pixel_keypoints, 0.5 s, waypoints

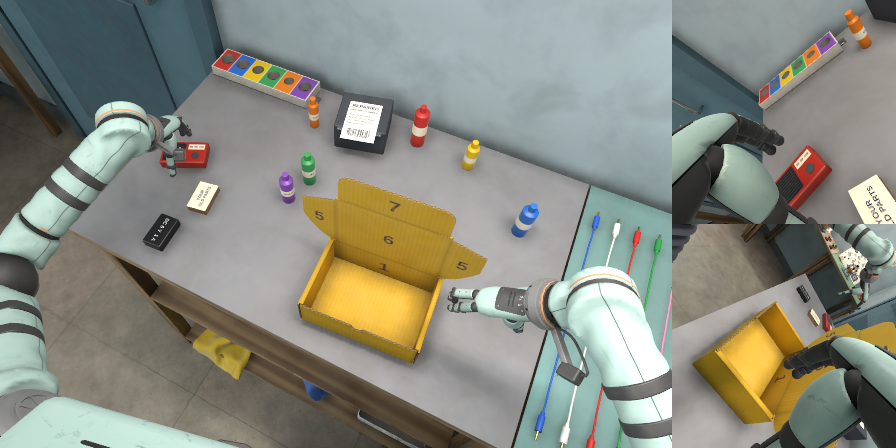R 226 140 738, 8 37 93, -92 -32 21, 81, tips 13 -11 103, 18 89 104, 4 89 105. L -310 -143 966, 0 49 87, -11 87 -48, 81, tips 12 10 103, 18 -89 104, 3 -90 105. Base. Camera 903, -1 -51 -86

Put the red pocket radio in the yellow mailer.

R666609501680654501615618501t500500500i500499500m500500500 L315307522331402518339345519t500500500m500500500 B500500500
